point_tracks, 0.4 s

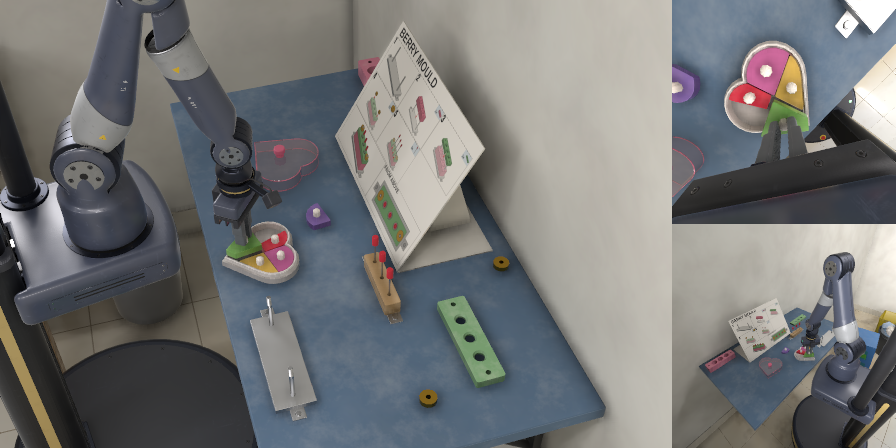R -173 20 1705, 2 71 70, -35 66 -66, 13. Base. Camera 2063, -3 -71 -70
0: (236.3, 186.3, 1.620)
1: (245.9, 228.1, 1.715)
2: (238.5, 239.8, 1.694)
base: (0.000, 0.000, 0.000)

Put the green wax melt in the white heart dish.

0: (237.0, 186.2, 1.623)
1: (245.2, 230.2, 1.713)
2: (240.7, 237.4, 1.700)
